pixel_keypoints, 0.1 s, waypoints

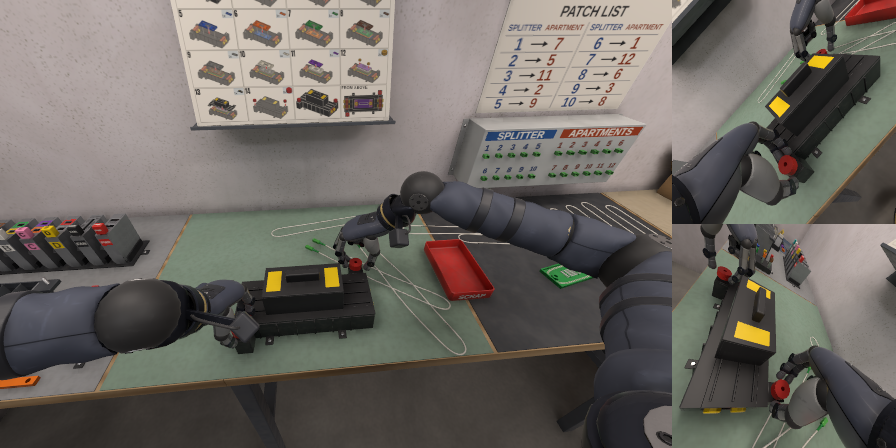R 46 86 607, 1 78 63, -94 -21 27, 32, tips 15 24 125, 24 70 125, 7 71 126, -9 39 63, -21 39 58. L -173 185 483, -1 79 62, -16 61 -78, 32, tips 15 -24 125, 24 -70 125, 7 -71 125, -10 -40 65, -22 -39 59. Base. Head -20 39. Camera 516, 0 -78 -62

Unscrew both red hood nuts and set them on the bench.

R522491500527563489513547510t500500500i500500500m500500500r500500502l500500500 L385587501391667513413639489t500499500i500500500m500500500r500500501l500500500 B500500500 E502500
